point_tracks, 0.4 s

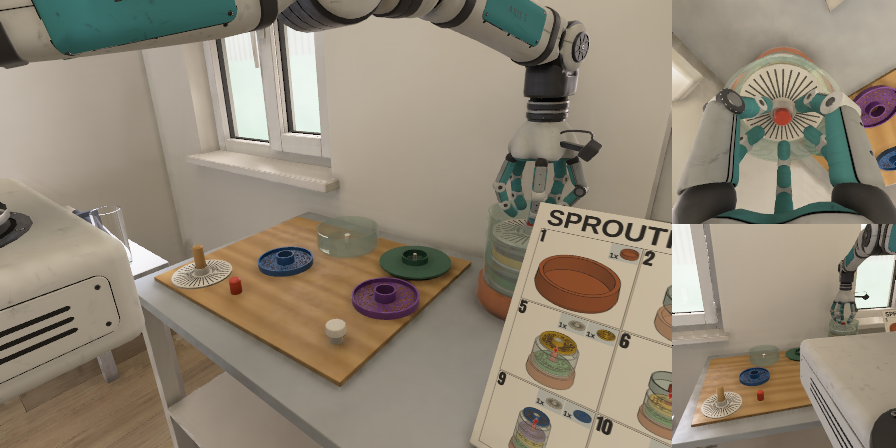R 340 -26 695, 6 93 36, -74 -21 64, 54, tips 0 -35 146, 33 -11 147, 20 28 146, -21 28 146, -32 -11 146. Base. Camera 434, -6 -93 -36
0: (542.7, 136.9, 0.651)
1: (557.3, 211.7, 0.671)
2: (511.8, 203.8, 0.718)
3: (0.000, -0.035, 0.146)
4: (0.033, -0.011, 0.147)
5: (0.020, 0.028, 0.146)
6: (-0.021, 0.028, 0.146)
7: (-0.032, -0.011, 0.146)
base: (0.000, 0.000, 0.000)

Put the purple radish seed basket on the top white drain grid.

0: (514.5, 108.1, 0.637)
1: (532.6, 185.5, 0.655)
2: (483.8, 178.7, 0.707)
3: (0.000, -0.039, 0.146)
4: (0.036, -0.012, 0.147)
5: (0.023, 0.031, 0.146)
6: (-0.023, 0.031, 0.146)
7: (-0.037, -0.012, 0.146)
